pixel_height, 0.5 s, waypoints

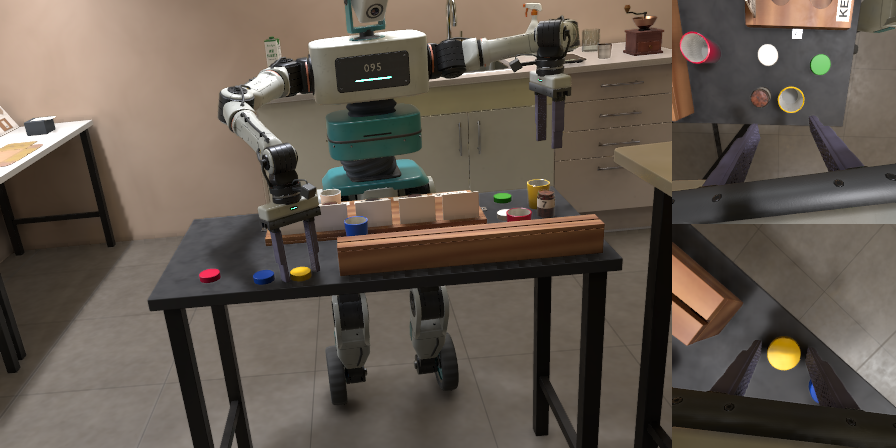R -144 627 1342, 5 99 -9, -84 0 -54, 66. L 493 458 1622, 0 100 0, -17 0 99, 74. Base. Camera 642, -4 36 93, 99 10 0

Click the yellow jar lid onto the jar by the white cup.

R299269016500500500470 B500500500
